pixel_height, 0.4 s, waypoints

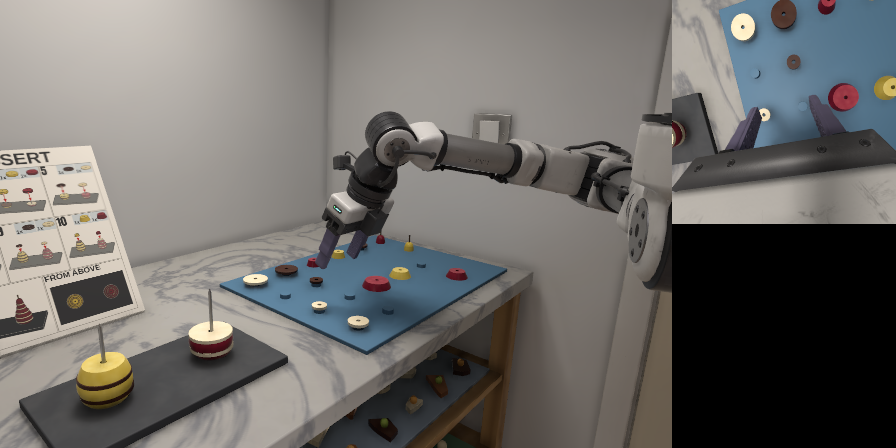R 9 257 772, -32 90 29, 68 1 73, 67. Base. Camera 352, 0 25 97, 100 -2 0

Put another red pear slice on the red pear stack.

R376266045500500500500
